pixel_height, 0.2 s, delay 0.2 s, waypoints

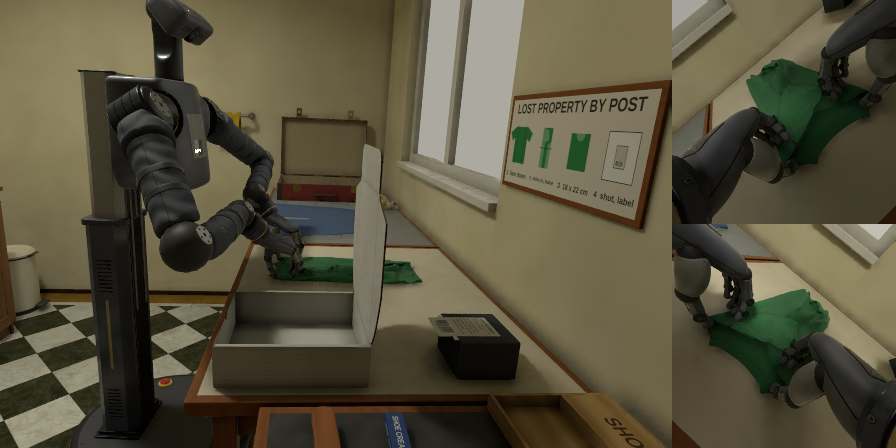R -131 423 1169, 6 98 17, 94 -11 32, 33, tips 15 23 124, 21 71 125, 4 71 125, -12 72 122, -28 74 109. L -136 421 1306, 7 99 -15, -98 10 20, 33, tips 15 -23 124, 21 -71 125, 4 -71 125, -12 -72 122, -28 -74 109. Base. Camera 442, 1 23 97, 100 -5 0

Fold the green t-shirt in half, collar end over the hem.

R282273012500500500484t501513498i500494499m500497499r500495500l500495500 L285256019500501500501t500500500i500499500r500499500l500498500 B500500500
